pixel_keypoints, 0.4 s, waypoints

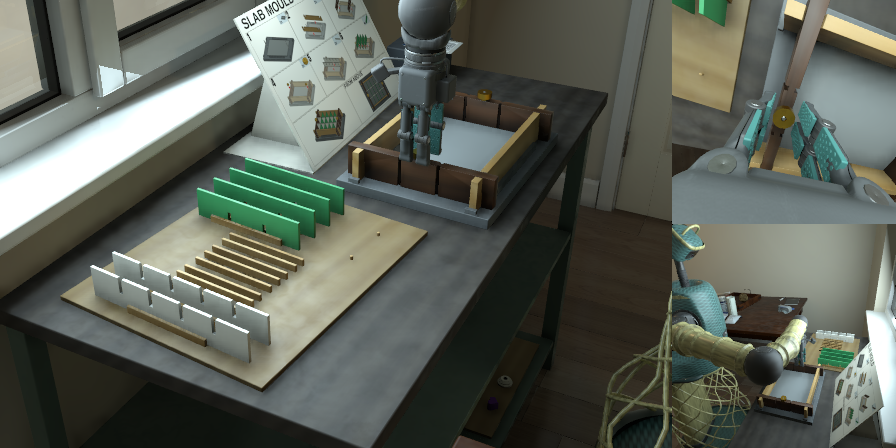R 140 -127 1465, 1 85 52, 49 -46 74, 33. Camera 754, 0 -85 -52

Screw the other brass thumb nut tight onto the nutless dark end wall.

R586281500589393500578375500
